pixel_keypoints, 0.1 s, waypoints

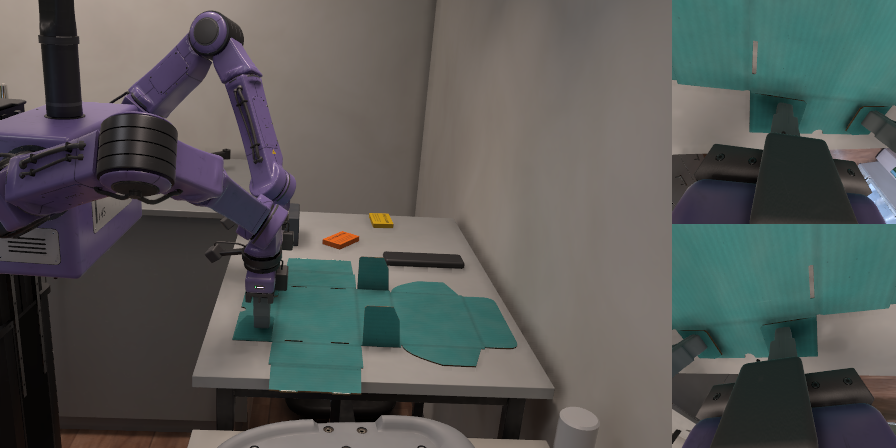R -137 178 1235, -6 87 49, 0 49 -87, 0. L -138 127 1381, -5 99 16, 2 16 -99, 0. Base. Camera 603, 6 -94 -33

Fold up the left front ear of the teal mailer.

R427532491427610491426620491 L435481492
